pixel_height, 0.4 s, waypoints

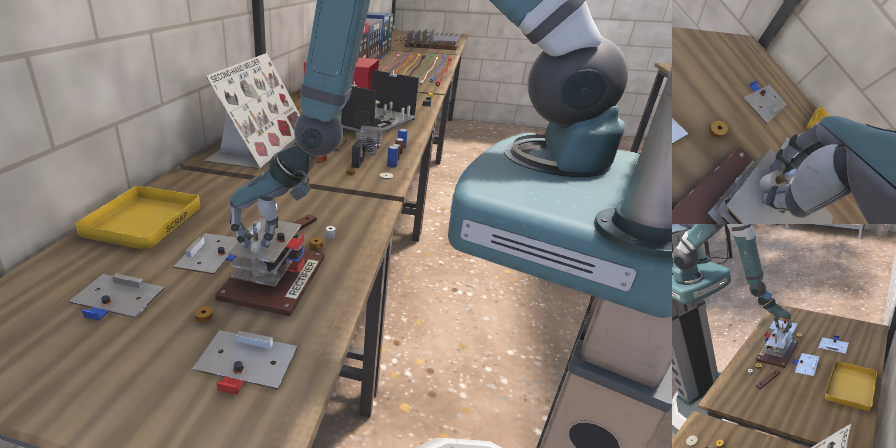R -135 437 718, 1 100 4, -98 0 20, 15, tips 15 30 125, 24 62 126, 6 60 126. Base. Camera 552, 1 49 87, 100 -2 0

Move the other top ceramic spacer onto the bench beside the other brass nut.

R255236119500501500485t501513496i499496498m500494497 B500500500
